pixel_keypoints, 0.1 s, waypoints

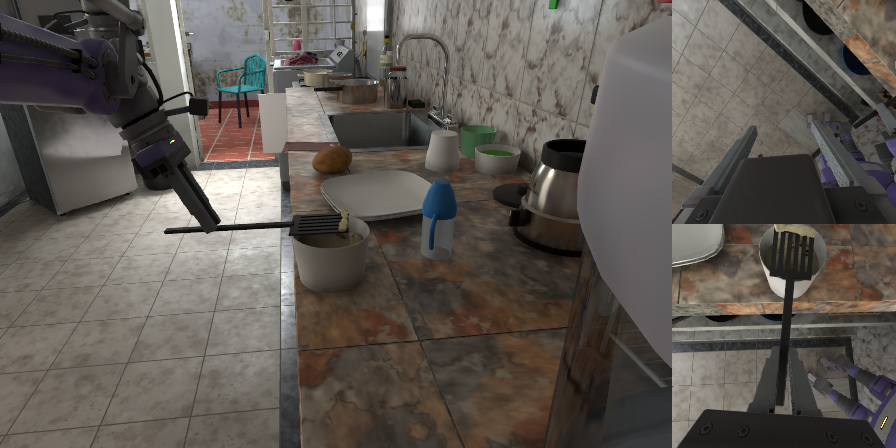R -192 -4 679, 44 81 38, -1 43 -90, 13. L -359 -177 784, 2 90 43, 78 26 -57, 80. Camera 383, -2 -90 -43

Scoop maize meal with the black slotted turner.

R328391500376489491372498508 L280239500
